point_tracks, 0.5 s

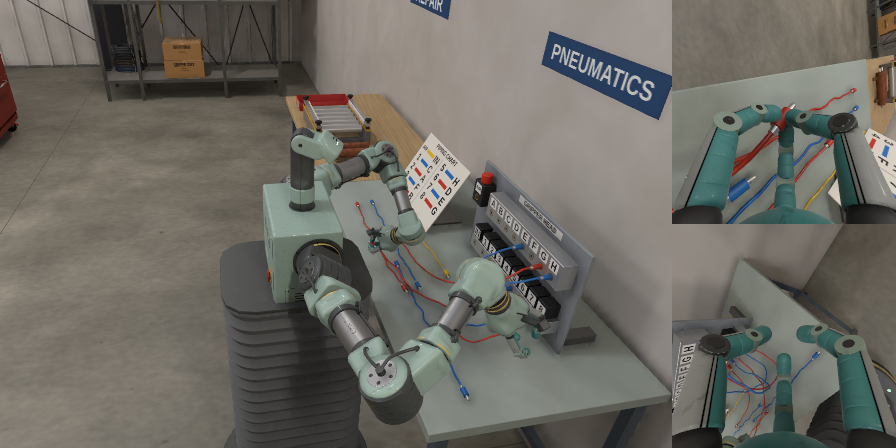R 414 254 1114, 57 62 54, -79 58 17, 32, tips 0 -24 146, 21 12 147, -20 12 147. L 139 73 1880, -47 21 86, -34 -94 3, 9, tips 0 10 143, 13 -4 144, -13 -5 144. Base. Camera 1112, 4 -85 -52
0: (502.4, 309.9, 1.049)
1: (534.1, 332.5, 1.109)
2: (513.9, 345.4, 1.118)
3: (0.000, -0.024, 0.146)
4: (0.021, 0.012, 0.147)
5: (-0.020, 0.012, 0.147)
10: (391.0, 236.8, 1.777)
11: (371.1, 239.0, 1.880)
12: (373.9, 246.4, 1.879)
13: (0.000, 0.010, 0.143)
14: (0.013, -0.004, 0.144)
15: (-0.013, -0.005, 0.144)
base: (0.000, 0.000, 0.000)

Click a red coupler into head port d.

0: (502.3, 310.3, 1.049)
1: (534.0, 333.0, 1.109)
2: (514.0, 345.8, 1.118)
3: (0.000, -0.024, 0.147)
10: (406.1, 230.8, 1.673)
11: (393.4, 232.2, 1.790)
12: (394.2, 237.8, 1.788)
13: (0.000, 0.007, 0.141)
14: (-0.003, -0.001, 0.136)
15: (0.004, -0.002, 0.135)
